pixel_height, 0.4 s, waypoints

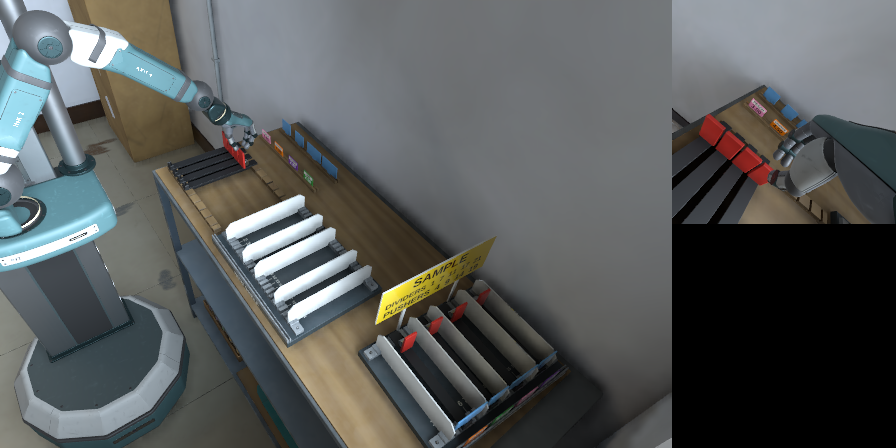R -228 838 1128, -1 100 1, 80 1 60, 15, tips 15 32 124, 23 62 125, 7 62 125. Base. Camera 948, 5 72 70, 100 -7 0

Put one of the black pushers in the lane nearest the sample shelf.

R240155070500500500501t500500500m500500500 B500500500
